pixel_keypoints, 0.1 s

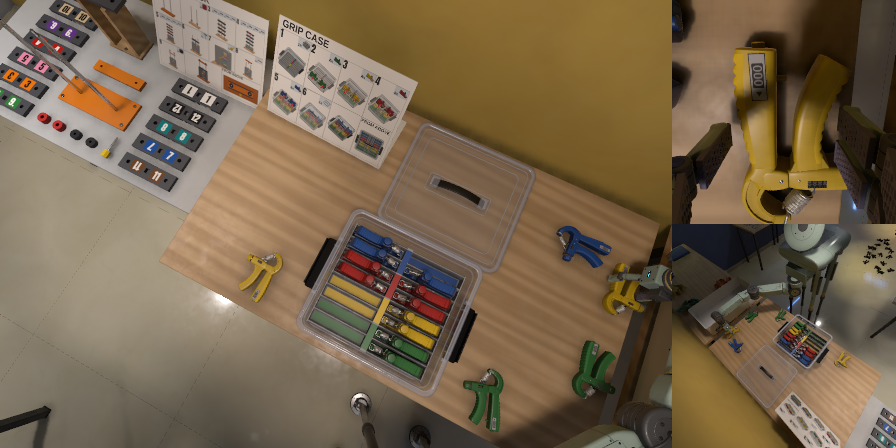R 830 176 1042, 0 24 97, 88 46 -12, 76. Base. Camera 1090, 0 -24 -97

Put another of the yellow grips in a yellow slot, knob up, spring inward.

R822586511770579510803603510 B500500500
